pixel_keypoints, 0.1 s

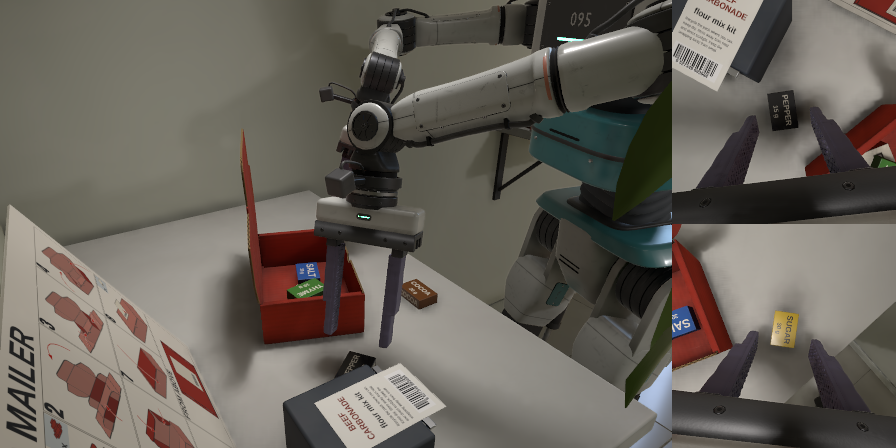R 10 -50 948, -27 82 50, 32 -41 85, 63. L 29 137 611, -9 98 17, -92 -15 36, 64. Base. Camera 1256, -2 -90 -43

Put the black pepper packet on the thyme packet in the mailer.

R521381500 L530556510492676509550699512 B500500500
